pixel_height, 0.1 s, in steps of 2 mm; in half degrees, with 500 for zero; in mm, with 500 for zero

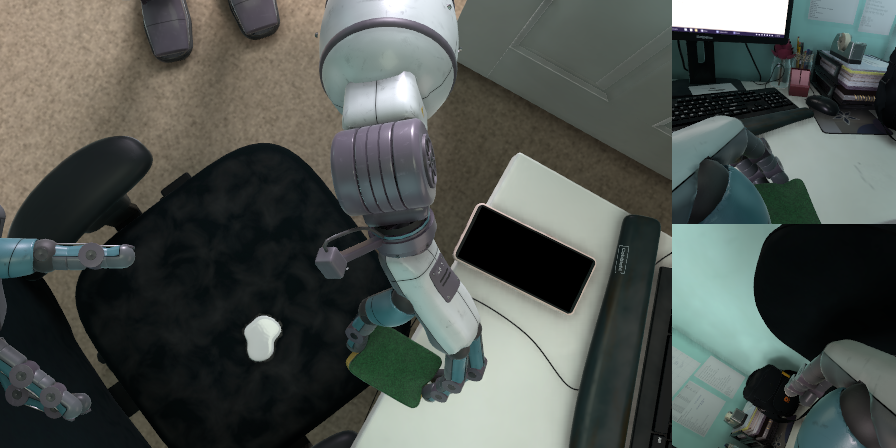R -224 698 -44, 95 4 -31, -31 4 -95, 119, tips 21 -14 152, 30 130 154, 6 130 155. L 69 844 -90, -30 78 -54, -87 1 50, 77, tips 22 -10 153, 30 -106 154, 6 -108 154. Camera 1678, 0 100 7, 100 0 0

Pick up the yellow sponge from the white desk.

R091328490t500500500 L353354412500510500485t500497500i500502500m500503500
